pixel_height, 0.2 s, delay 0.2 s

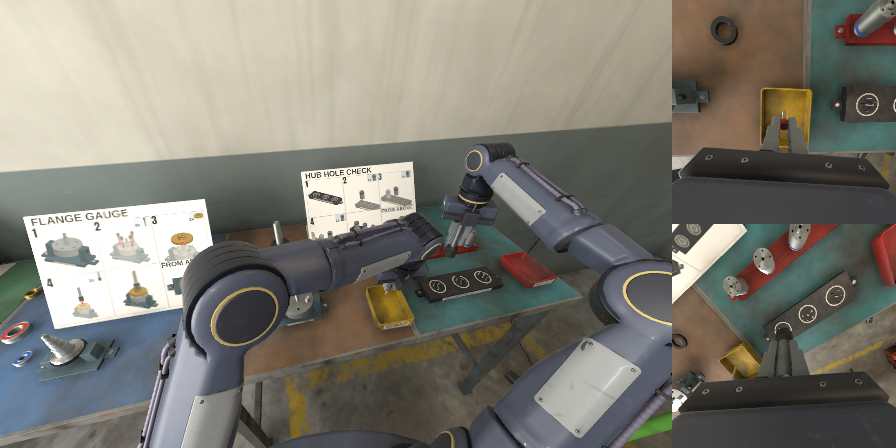R 323 398 461, 0 100 0, 96 0 -29, 15. L 142 481 374, -3 97 26, 99 0 13, 10. Base. Camera 584, 0 60 80, 100 0 0

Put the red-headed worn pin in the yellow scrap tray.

R455238187500500500485 L389285097500500500490 B500500500
